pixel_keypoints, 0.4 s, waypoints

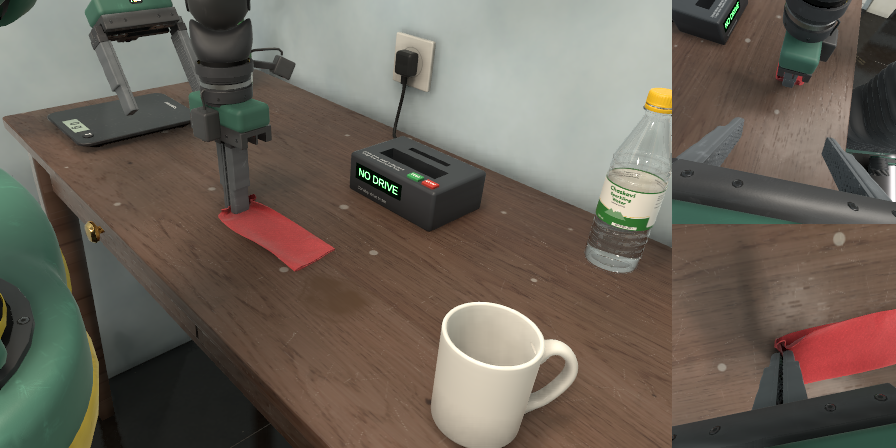R -134 -30 807, 0 88 48, 70 34 -63, 3. L -241 -180 841, 36 93 8, -71 33 -63, 100. Base. Camera 405, 4 -86 -51

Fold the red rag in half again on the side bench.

R396342498399466495408472499 L298188500292322500367297500 B500500500
